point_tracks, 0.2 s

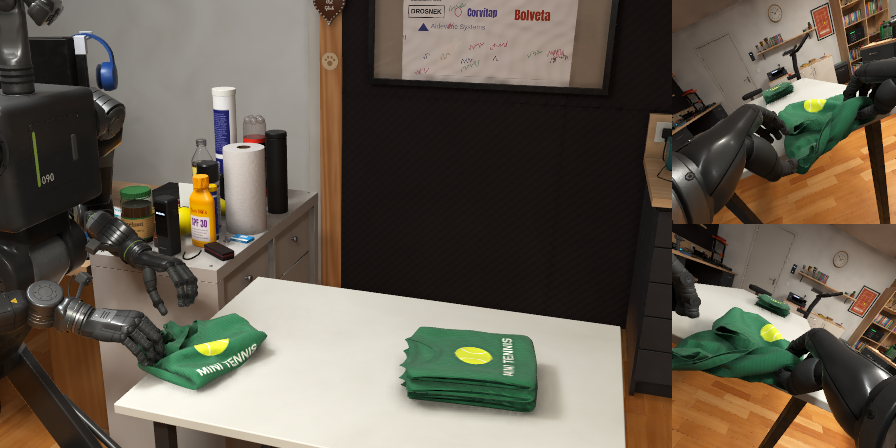R -355 248 1455, 54 75 39, 82 -38 -42, 4, tips 17 42 122, 20 62 126, 4 61 126, -13 54 122, -28 55 109. L -347 172 1597, 33 93 -17, -83 37 42, 40, tips 15 -19 124, 21 -74 125, 4 -74 125, -13 -75 121, -28 -77 109. Base. Camera 1531, 0 -95 -32
0: (111.1, 307.8, 1.409)
1: (147.4, 353.2, 1.460)
2: (156.3, 349.4, 1.450)
3: (0.017, 0.042, 0.122)
4: (0.020, 0.062, 0.126)
5: (0.004, 0.061, 0.126)
6: (-0.013, 0.054, 0.122)
7: (-0.028, 0.055, 0.109)
10: (155.2, 251.1, 1.617)
11: (161.5, 308.4, 1.610)
12: (182.2, 299.1, 1.584)
13: (0.015, -0.019, 0.124)
14: (0.021, -0.074, 0.125)
15: (0.004, -0.074, 0.125)
16: (-0.013, -0.075, 0.121)
17: (-0.028, -0.077, 0.109)
base: (0.000, 0.000, 0.000)

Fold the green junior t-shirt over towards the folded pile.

0: (111.1, 307.9, 1.409)
1: (148.2, 353.0, 1.459)
2: (155.6, 349.8, 1.451)
3: (0.019, 0.065, 0.111)
4: (0.020, 0.043, 0.118)
5: (0.004, 0.051, 0.121)
10: (162.3, 242.5, 1.604)
11: (167.1, 300.4, 1.600)
12: (188.7, 291.9, 1.575)
